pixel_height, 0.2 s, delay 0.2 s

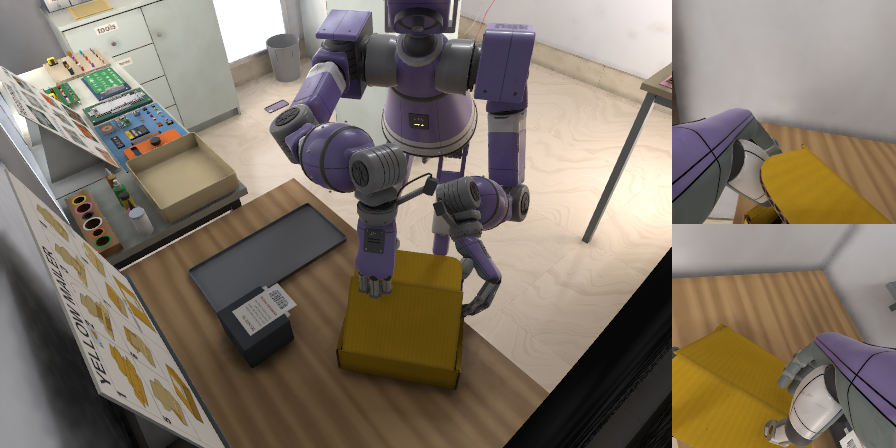R 43 674 530, 12 93 33, -24 35 -90, 40, tips 15 19 124, 21 74 125, 4 74 125, -13 75 122. L 182 764 505, -45 69 -57, -78 0 62, 0, tips 17 -39 124, 20 -53 126, 4 -50 125, -12 -45 119. Base. Camera 883, -6 71 70, 100 8 0

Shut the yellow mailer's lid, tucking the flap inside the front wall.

R407275189503495502501t500499500i500500500m500499500r500500500 L460309115501501499500t494474487i499520491m500505498r500500500 B500500500
